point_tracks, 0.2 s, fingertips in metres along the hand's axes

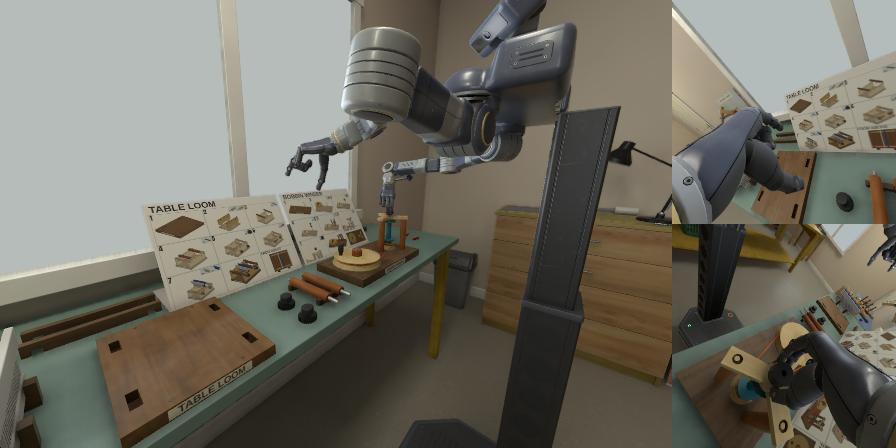R 274 -64 1256, 0 98 22, -29 21 -94, 36, tips 15 19 124, 24 70 125, 6 70 125, -10 40 66, -21 39 60. L -93 -130 709, -38 85 35, 91 42 -4, 57, tips 15 2 124, 15 -96 125, 6 -44 74, -10 -40 66, -22 -39 60. Base. Camera 438, 0 -98 -21
0: (389.9, 186.9, 1.230)
1: (389.2, 209.7, 1.282)
2: (388.3, 211.4, 1.229)
3 thumb: (0.015, 0.019, 0.124)
4 index: (0.024, 0.070, 0.125)
5 middle: (0.006, 0.070, 0.125)
6 ring: (-0.010, 0.040, 0.066)
7 little: (-0.021, 0.039, 0.060)
10: (317.4, 137.2, 0.666)
11: (314.6, 183.4, 0.707)
12: (290.7, 172.4, 0.710)
13 thumb: (0.015, 0.002, 0.124)
14 index: (0.015, -0.096, 0.125)
15 middle: (0.006, -0.044, 0.074)
16 ring: (-0.010, -0.040, 0.066)
17 little: (-0.022, -0.039, 0.060)
base: (0.000, 0.000, 0.000)

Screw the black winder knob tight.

0: (389.9, 187.0, 1.229)
1: (390.7, 209.9, 1.277)
2: (386.9, 211.4, 1.234)
3 thumb: (0.015, 0.022, 0.124)
4 index: (0.024, 0.069, 0.125)
5 middle: (0.006, 0.069, 0.125)
10: (317.4, 137.2, 0.666)
11: (314.7, 183.5, 0.707)
12: (290.6, 172.4, 0.710)
13 thumb: (0.015, 0.002, 0.125)
